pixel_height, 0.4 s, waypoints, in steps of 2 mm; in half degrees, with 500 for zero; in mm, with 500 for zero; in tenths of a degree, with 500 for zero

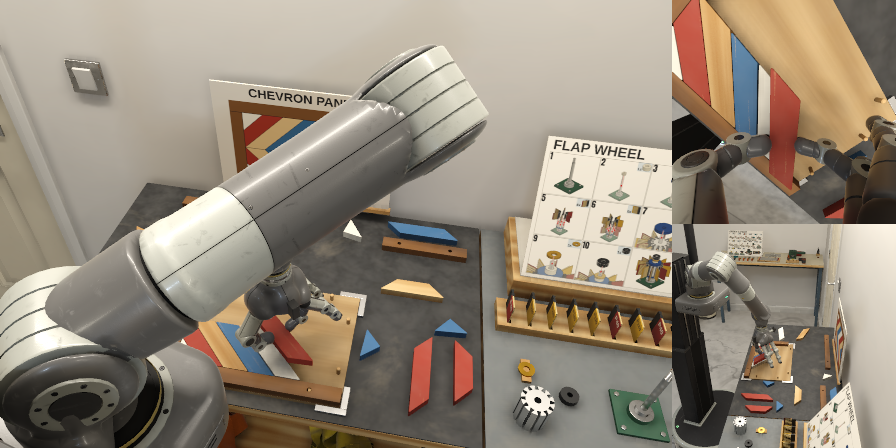R -83 871 617, 2 100 2, 80 -3 60, 27, tips 0 -27 158, 30 110 167, 0 23 160, -30 110 168. Base. Camera 1794, 2 69 73, 100 -3 0

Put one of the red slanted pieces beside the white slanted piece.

R294345453500504499485t500502499i500500500m500498499r500500500 B500500500
